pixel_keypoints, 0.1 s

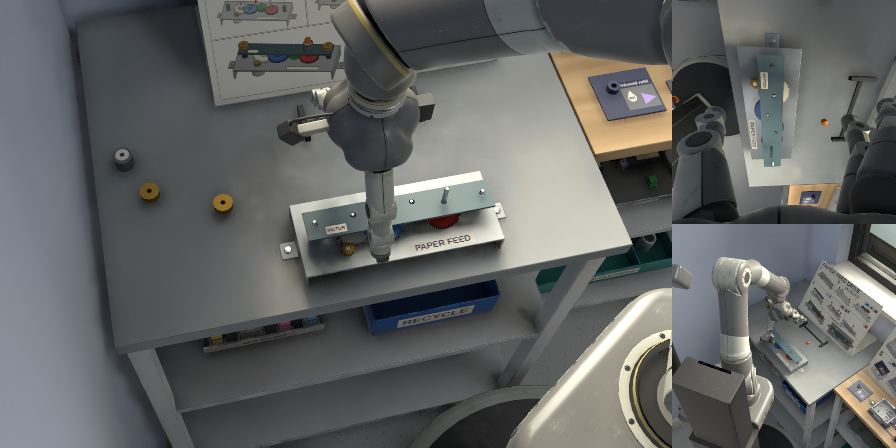R 33 -56 1042, -4 43 90, -21 -89 41, 152, tips 0 -91 177, 30 117 163, 0 90 178, -30 121 160. Base. Camera 1004, 4 -48 -87

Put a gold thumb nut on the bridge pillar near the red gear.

R534349501t500503499i500507494m500496500r500503497 B500500500
